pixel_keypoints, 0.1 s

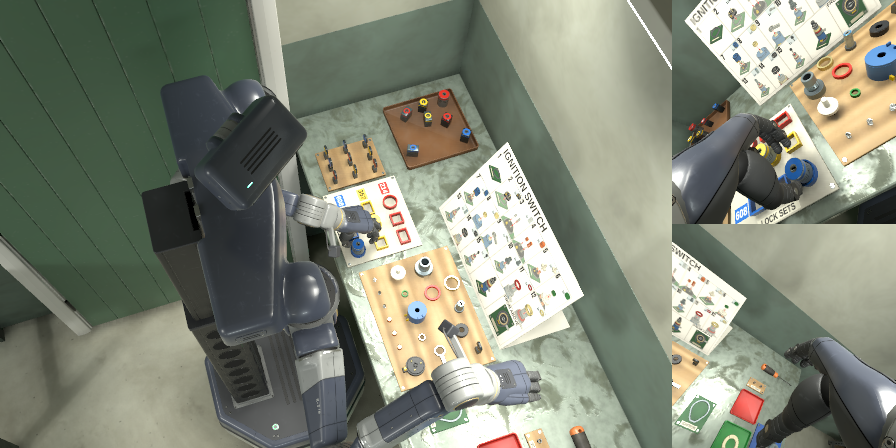R 300 302 1395, 2 44 90, 96 -27 11, 96, tips 15 -12 123, 21 106 124, 4 106 125, -13 107 122, -28 104 102. L 61 43 1938, 4 44 89, -96 27 -9, 47, tips 15 -15 124, 24 -77 126, 6 -77 126, -10 -41 61, -22 -40 55. Base. Camera 1838, -2 -44 -90

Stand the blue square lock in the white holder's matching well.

R671715500630753500688726500 L528479497518517497539505497t500500500i500499500m500500500r500500502l500500503 B500500500
